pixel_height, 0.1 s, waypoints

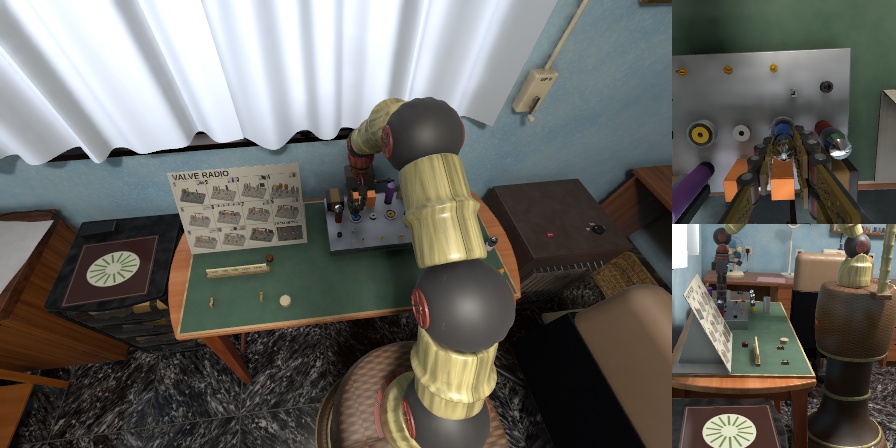R 75 819 652, 0 100 -1, -99 0 -12, 23. Base. Camera 959, 0 82 57, 100 0 0

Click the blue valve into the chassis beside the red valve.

R356206135500500500492 B501500500
